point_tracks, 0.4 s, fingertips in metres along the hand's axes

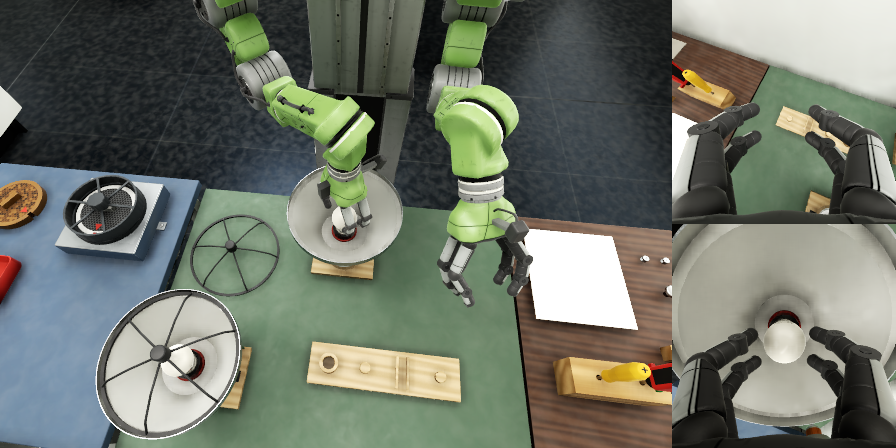R 17 -25 778, 2 48 87, 52 74 -42, 57, tips 19 -36 147, 18 37 147, -18 36 147, -18 -36 146. L 232 99 565, 17 93 34, -97 22 -10, 54, tips 18 35 146, 18 -35 147, -18 -35 146, -18 35 147. Base. Camera 890, -2 -48 -88
0: (343.0, 178.3, 0.673)
1: (333.8, 198.6, 0.794)
2: (352.6, 224.7, 0.762)
3 thumb: (0.019, -0.036, 0.147)
4 index: (0.018, 0.037, 0.147)
5 middle: (-0.018, 0.036, 0.147)
6 ring: (-0.018, -0.036, 0.146)
10: (480.6, 214.6, 0.525)
11: (461.1, 291.9, 0.562)
12: (505.2, 280.8, 0.569)
13 thumb: (0.018, 0.035, 0.146)
14 index: (0.018, -0.035, 0.147)
15 middle: (-0.018, -0.035, 0.146)
16 ring: (-0.018, 0.035, 0.147)
base: (0.000, 0.000, 0.000)

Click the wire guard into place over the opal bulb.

0: (334.4, 156.0, 0.636)
1: (322.9, 194.1, 0.745)
2: (356.7, 205.5, 0.720)
3 thumb: (0.018, -0.036, 0.147)
4 index: (0.018, 0.036, 0.147)
6 ring: (-0.018, -0.037, 0.146)
10: (480.8, 214.5, 0.525)
11: (461.3, 291.8, 0.562)
12: (505.3, 280.8, 0.569)
